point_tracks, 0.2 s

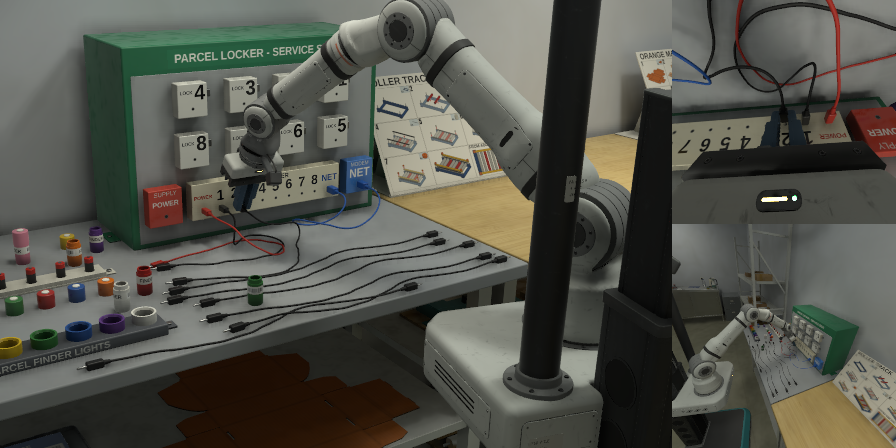R -189 -43 1748, -27 71 65, -83 16 -53, 11. Base. Camera 618, 2 -95 -33
0: (254.1, 156.9, 1.669)
1: (248.3, 200.7, 1.756)
2: (234.6, 203.0, 1.740)
base: (0.000, 0.000, 0.000)

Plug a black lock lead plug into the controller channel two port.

0: (252.9, 156.5, 1.674)
1: (244.8, 200.4, 1.758)
2: (235.9, 201.9, 1.747)
